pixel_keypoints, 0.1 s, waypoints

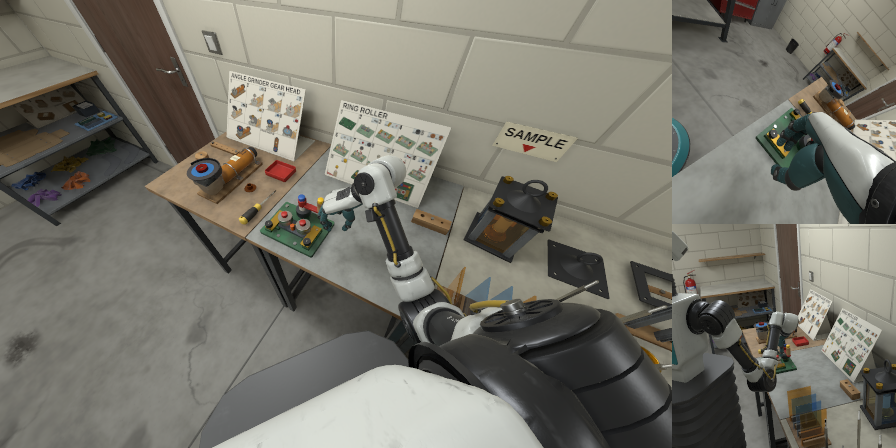R 3 7 678, -1 61 80, -99 -13 9, 28, tips 14 25 124, 24 68 125, 6 69 125, -10 40 65, -21 39 59. Base. Head -22 52. Camera 701, 0 -61 -79

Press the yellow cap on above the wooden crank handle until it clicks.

R507481465514527467498521471t500499500i500500500m500500500r500500501l500500500 B500500500 E502500
